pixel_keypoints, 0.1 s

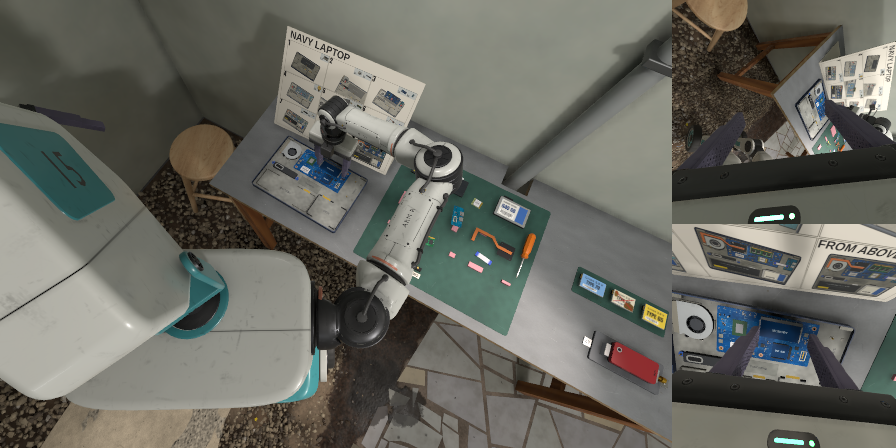R -12 -182 1014, -3 32 95, 88 47 -13, 77. L -582 -176 762, 58 -3 82, 60 -66 -45, 128. Base. Camera 940, 3 -32 -95

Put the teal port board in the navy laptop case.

R508382479491407479521421484 L185374500 B500500500
